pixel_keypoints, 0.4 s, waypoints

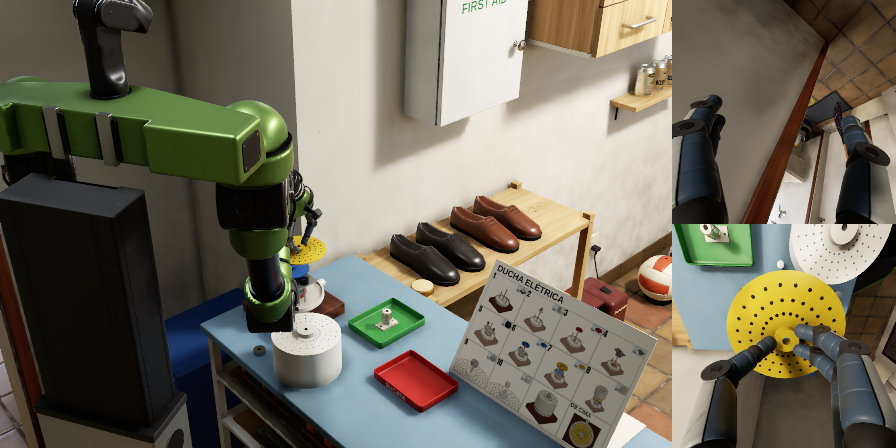R -92 49 1979, 2 87 49, -68 37 -63, 18, tips 0 -16 144, 12 20 146, -12 17 146. L -836 -44 2183, -19 56 81, -37 72 -59, 126, tips 0 75 145, 12 -74 147, -12 -74 147. Base. Camera 2129, -2 -87 -49

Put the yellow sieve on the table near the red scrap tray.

R483492412491554414482558423t500511495i500491497m500490497 L196437500185503500216448500 B500500500
